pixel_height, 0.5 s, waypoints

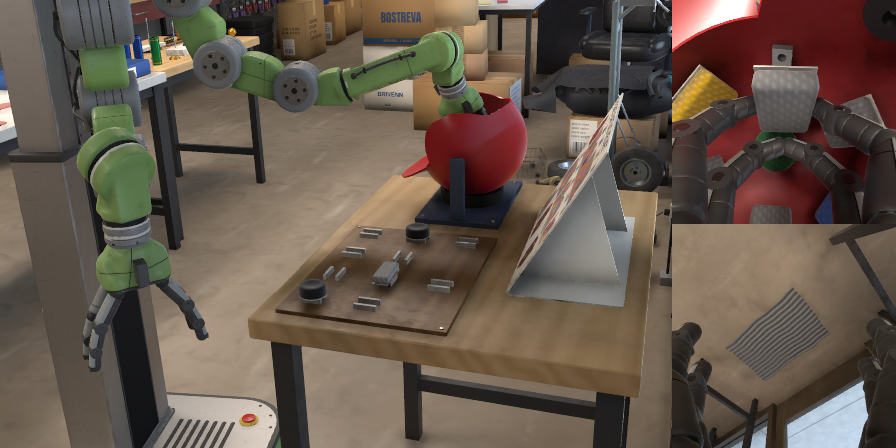R -292 534 969, 0 100 0, 88 0 47, 126, tips 18 -74 147, 18 74 147, -18 74 147, -18 -74 147. L 280 507 1747, 33 89 32, 87 -42 26, 37, tips 18 27 146, 18 -26 146, -18 -5 142, -18 5 142. Base. Camera 629, -2 36 93, 100 6 0

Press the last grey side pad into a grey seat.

R145340095r500500500 L474153098505504501486t501468486i501545476m500530479r500470480 B500500500
